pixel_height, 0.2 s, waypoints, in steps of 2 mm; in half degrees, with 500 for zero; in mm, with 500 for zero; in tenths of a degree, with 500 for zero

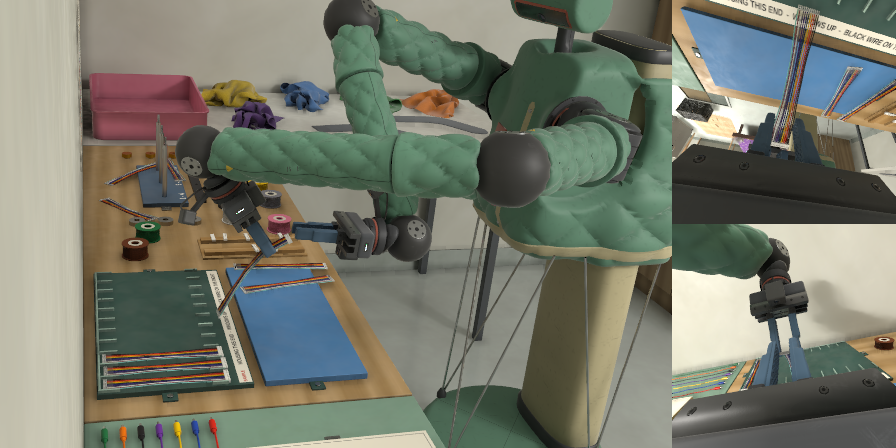R -13 575 1389, -96 -10 -27, -27 0 96, 16. L -73 600 1371, 54 83 15, -27 0 96, 26. Base. Camera 1545, 3 37 93, 100 -9 0

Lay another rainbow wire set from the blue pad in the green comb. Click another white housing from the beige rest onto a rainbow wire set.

R294226482506501478505 L251252467496500513475 B500500500
